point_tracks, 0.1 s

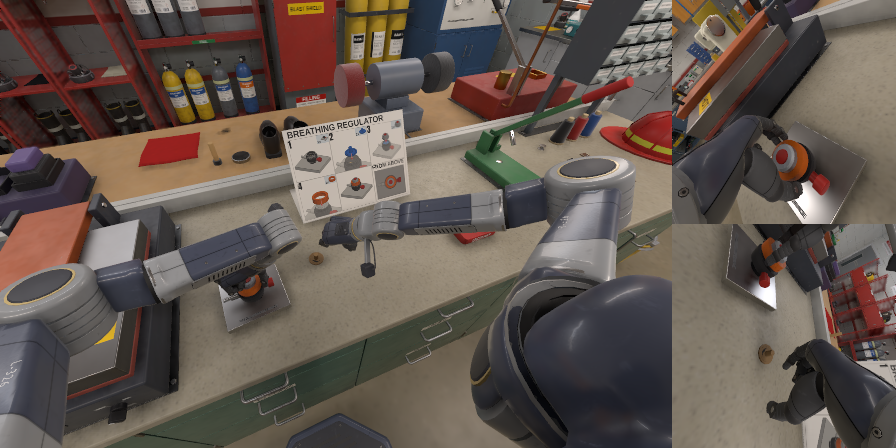R 6 63 738, 6 35 94, -98 -14 11, 36, tips 15 12 125, 15 81 125, 6 44 74, -10 40 66, -21 39 60. L -219 145 643, 0 68 74, 100 0 0, 66, tips 15 -6 125, 24 -87 125, 6 -87 126, -10 -40 66, -21 -39 59. Base. Head -22 47. Camera 653, 0 -68 -73
0: (334.8, 232.1, 0.626)
1: (347.0, 246.8, 0.735)
2: (327.7, 243.9, 0.742)
3: (0.015, 0.012, 0.125)
4: (0.015, 0.081, 0.125)
5: (0.006, 0.044, 0.074)
6: (-0.010, 0.040, 0.066)
7: (-0.021, 0.039, 0.060)
10: (232.3, 253.0, 0.555)
11: (264.0, 281.7, 0.643)
12: (229.0, 281.8, 0.643)
13: (0.015, -0.006, 0.125)
14: (0.024, -0.087, 0.125)
15: (0.006, -0.087, 0.126)
16: (-0.010, -0.040, 0.066)
17: (-0.021, -0.039, 0.059)
base: (0.000, 0.000, 0.000)
head: (-0.385, 0.822)

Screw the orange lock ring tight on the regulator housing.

0: (334.9, 232.1, 0.627)
1: (347.1, 246.7, 0.736)
2: (327.8, 243.9, 0.742)
3: (0.016, 0.012, 0.125)
7: (-0.021, 0.039, 0.059)
10: (232.1, 252.7, 0.555)
11: (262.0, 281.8, 0.643)
12: (230.6, 281.4, 0.644)
13: (0.015, -0.010, 0.125)
14: (0.024, -0.082, 0.125)
15: (0.006, -0.083, 0.126)
17: (-0.022, -0.039, 0.059)
